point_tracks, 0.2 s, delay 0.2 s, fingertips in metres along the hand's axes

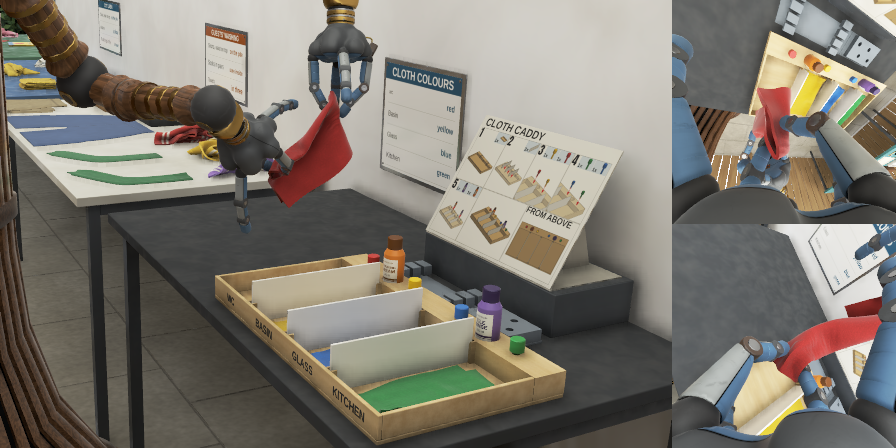R -132 -117 1873, 31 32 89, 89 23 -39, 0, tips 0 -2 174, 140 0 161, 0 16 179, -140 0 161. L 8 -237 1905, -1 100 3, 100 1 9, 0, tips 0 5 175, 138 0 162, 0 -14 178, -138 0 161. Base. Camera 1521, 3 -96 -29
0: (248.3, 143.4, 1.766)
1: (267.1, 165.6, 1.877)
2: (275.5, 167.6, 1.869)
3 thumb: (0.000, -0.002, 0.174)
4 index: (0.140, 0.000, 0.161)
5 middle: (0.000, 0.016, 0.179)
6 ring: (-0.140, 0.000, 0.161)
10: (339.4, 52.8, 1.902)
11: (343.6, 110.2, 1.906)
12: (334.1, 110.0, 1.904)
13 thumb: (0.000, 0.005, 0.175)
14 index: (0.138, 0.000, 0.162)
15 middle: (0.000, -0.014, 0.178)
16 ring: (-0.138, 0.000, 0.161)
base: (0.000, 0.000, 0.000)

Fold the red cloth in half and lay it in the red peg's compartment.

0: (242.9, 135.5, 1.768)
1: (258.7, 167.1, 1.873)
2: (267.0, 168.9, 1.865)
3 thumb: (0.000, 0.002, 0.171)
5 middle: (0.000, 0.006, 0.173)
10: (338.6, 63.7, 1.904)
11: (341.4, 121.2, 1.912)
12: (331.9, 120.9, 1.912)
13 thumb: (0.000, -0.003, 0.170)
14 index: (0.140, 0.000, 0.160)
15 middle: (0.000, 0.001, 0.169)
16 ring: (-0.140, 0.000, 0.160)
